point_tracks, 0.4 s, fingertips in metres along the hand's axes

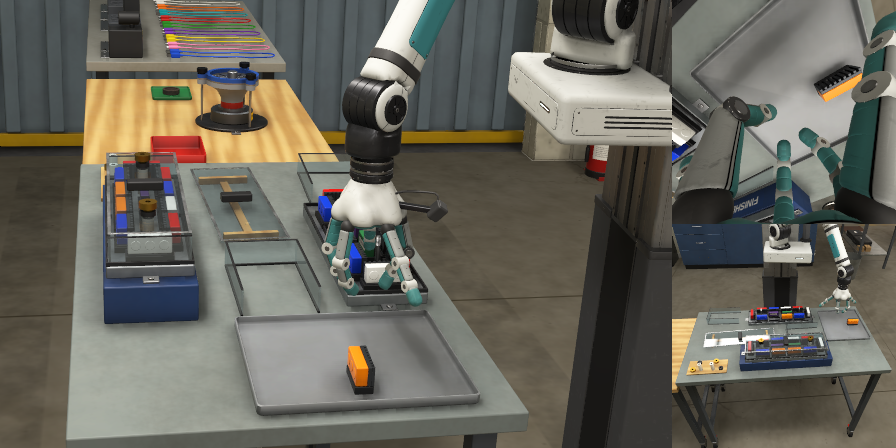R 42 79 1579, -4 95 30, -97 3 -24, 38, tips 0 -27 147, 112 -37 130, 16 22 147, -16 22 147, -113 -37 129. Base. Camera 1583, 5 -94 -35
0: (369.0, 197.7, 1.543)
1: (384.3, 278.3, 1.586)
2: (344.5, 280.2, 1.572)
3 thumb: (0.000, -0.027, 0.147)
4 index: (0.112, -0.037, 0.130)
5 middle: (0.016, 0.022, 0.147)
6 ring: (-0.016, 0.022, 0.147)
7 little: (-0.113, -0.037, 0.129)
base: (0.000, 0.000, 0.000)

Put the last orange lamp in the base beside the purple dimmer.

0: (363.4, 234.2, 1.475)
1: (380.5, 318.6, 1.515)
2: (338.1, 319.9, 1.504)
4 index: (0.114, -0.037, 0.128)
7 little: (-0.113, -0.036, 0.129)
